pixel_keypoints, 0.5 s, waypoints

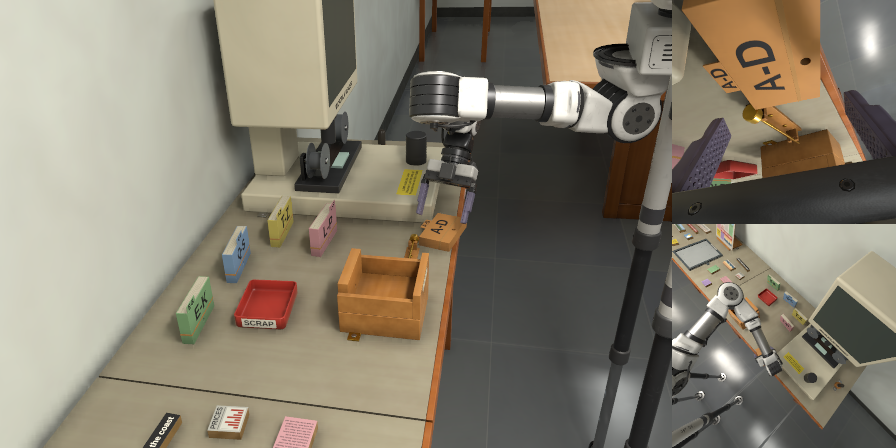R 249 -24 1526, -24 97 -3, 88 20 -43, 98. Base. Camera 821, -6 -87 -50

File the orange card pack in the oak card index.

R617414506582479504628494503 B500500500
